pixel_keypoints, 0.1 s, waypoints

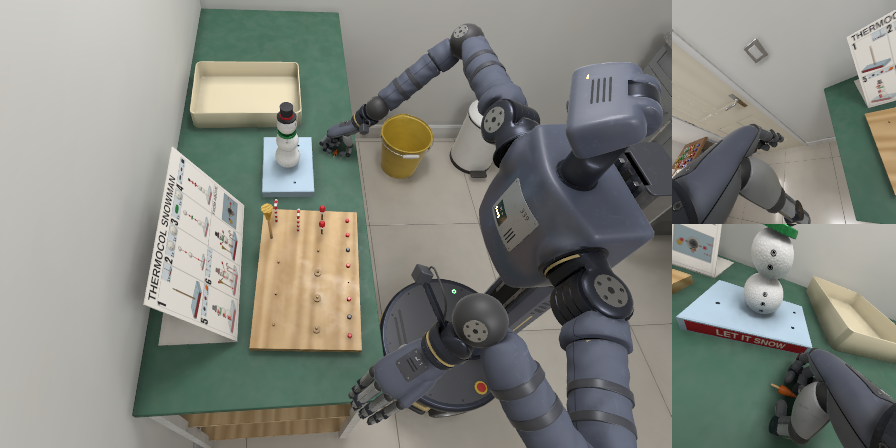R -3 -234 1456, -14 73 67, -96 -26 8, 15, tips 17 25 106, 17 67 108, 7 43 74, -10 40 66, -21 39 60. L 83 263 721, -7 54 84, 87 -37 31, 96, tips 15 12 123, 21 -106 124, 4 -106 125, -13 -107 122, -28 -104 102. Base. Camera 1090, 7 -54 -84

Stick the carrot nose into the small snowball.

R503350501501398501494395501t500504500i500495500m500500499r500500499l500501499 L562702500 B500500500
